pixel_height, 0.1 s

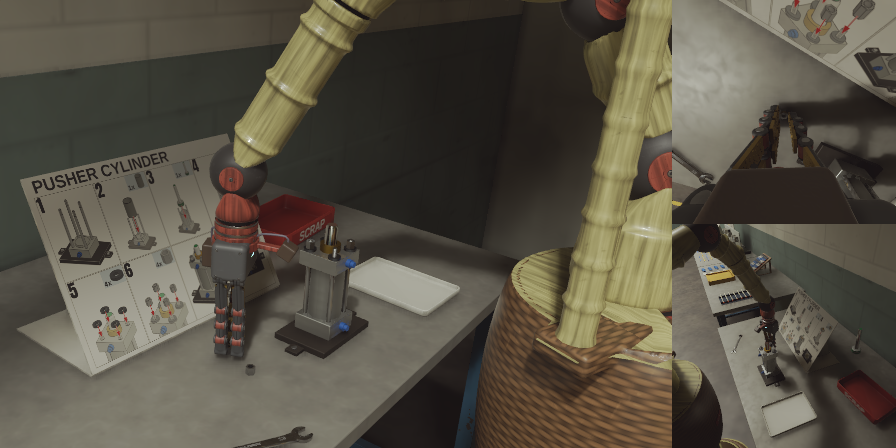R -109 613 1014, 0 100 0, 11 0 99, 14. Base. Camera 641, 3 37 93, 100 -9 0

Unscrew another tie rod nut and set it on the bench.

R232341024500500500515
